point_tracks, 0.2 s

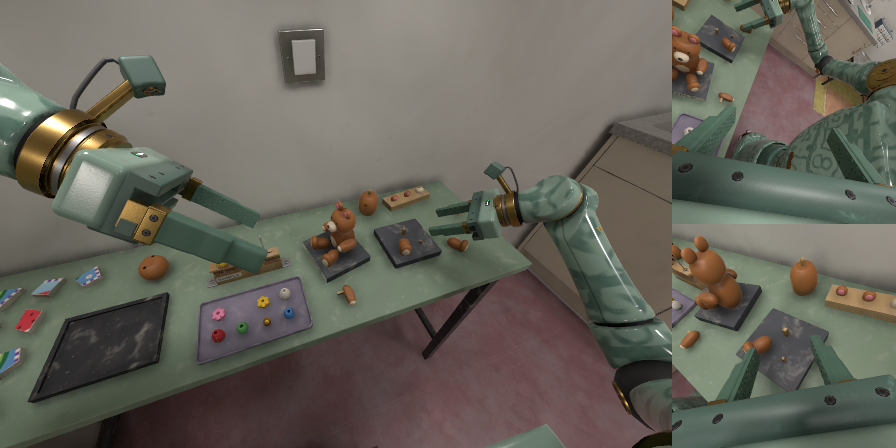R 240 -7 562, -70 15 70, 48 -62 62, 61. L -91 9 248, 79 43 44, 34 29 -89, 110. Base. Head -14 45. Camera 495, 0 -71 -71
0: (498.1, 210.4, 0.478)
1: (433.8, 231.4, 0.537)
2: (441.5, 210.0, 0.587)
10: (106.5, 170.6, 0.196)
11: (247.8, 258.2, 0.190)
12: (246.5, 214.7, 0.306)
base: (0.000, 0.000, 0.000)
head: (-0.239, 0.784)

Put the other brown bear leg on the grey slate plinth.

0: (498.3, 210.5, 0.479)
1: (434.0, 231.4, 0.537)
2: (441.7, 210.0, 0.588)
10: (107.9, 170.3, 0.196)
11: (249.0, 257.9, 0.190)
12: (247.3, 214.5, 0.307)
base: (0.007, -0.043, 0.010)
